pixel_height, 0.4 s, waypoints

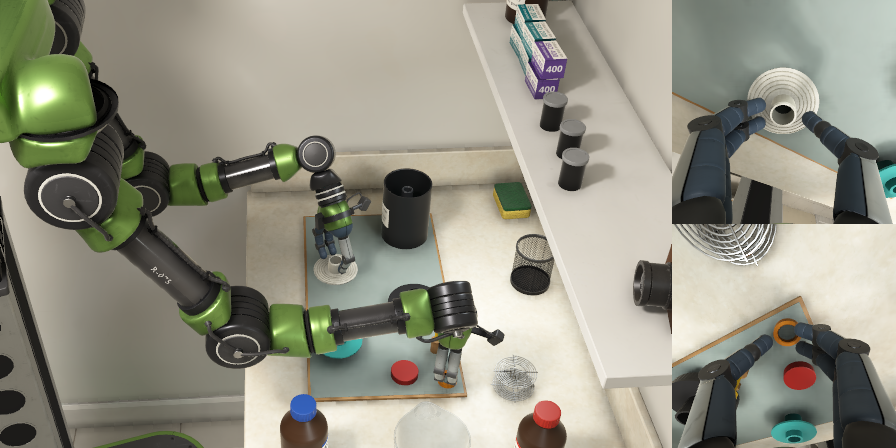R 216 1261 1079, 0 100 0, -34 0 -94, 24, tips 0 -21 146, 12 20 147, -12 20 147. L 6 1261 1370, 1 100 0, 50 0 -86, 40, tips 0 29 145, 12 -28 147, -12 -28 147. Base. Camera 1304, 0 65 76, 100 -1 0

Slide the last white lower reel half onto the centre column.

R449366043t500500500i500500500m500500500 L334260037500500500499t500501500i500501499m500500500 B500500500
